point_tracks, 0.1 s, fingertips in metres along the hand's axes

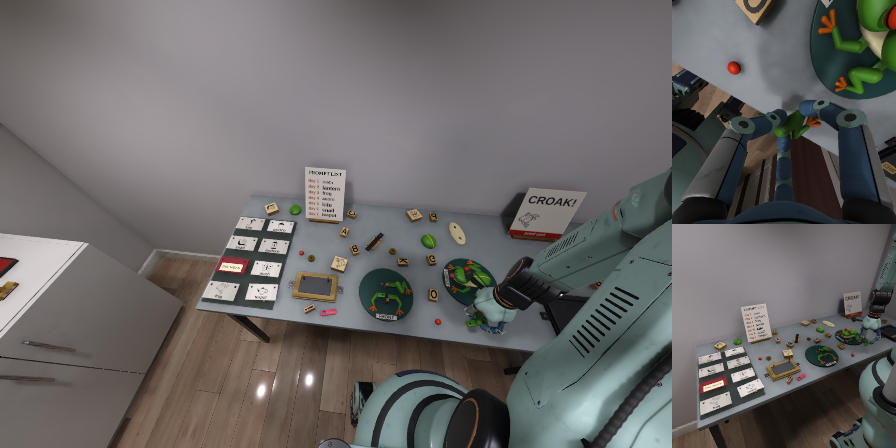R 412 272 661, 1 62 78, 100 0 -1, 26, tips 0 -5 146, 24 14 146, -27 15 146. Base. Camera 768, 0 -61 -79
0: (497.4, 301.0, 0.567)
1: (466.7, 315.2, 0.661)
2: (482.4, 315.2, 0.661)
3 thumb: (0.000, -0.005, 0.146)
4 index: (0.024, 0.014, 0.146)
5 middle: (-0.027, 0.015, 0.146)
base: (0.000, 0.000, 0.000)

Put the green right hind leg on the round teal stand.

0: (495.2, 292.8, 0.549)
1: (467.4, 310.6, 0.639)
2: (476.6, 307.2, 0.645)
3 thumb: (0.000, 0.004, 0.142)
4 index: (0.014, 0.009, 0.142)
5 middle: (-0.015, 0.008, 0.141)
